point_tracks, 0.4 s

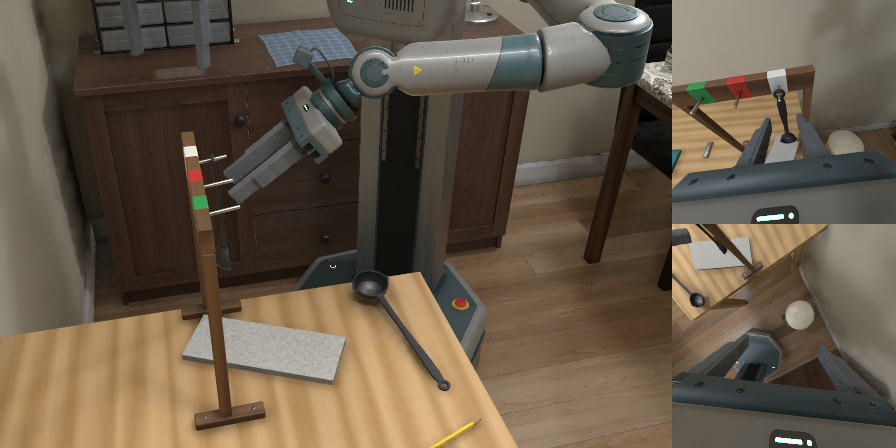R -287 -293 1260, -1 82 57, -91 -25 34, 128. L -147 -61 1082, -78 60 18, -25 -56 79, 46. Camera 1636, 1 -82 -57
0: (159.7, -17.2, 1.191)
1: (204.9, 60.4, 1.235)
2: (133.9, 45.9, 1.286)
10: (298.4, 131.6, 1.061)
11: (232.9, 170.8, 1.109)
12: (239.1, 193.7, 1.056)

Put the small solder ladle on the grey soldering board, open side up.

0: (159.6, -17.1, 1.192)
1: (204.7, 60.4, 1.235)
2: (133.7, 46.0, 1.286)
10: (283.7, 135.6, 1.059)
11: (218.5, 174.5, 1.107)
12: (224.0, 197.7, 1.054)
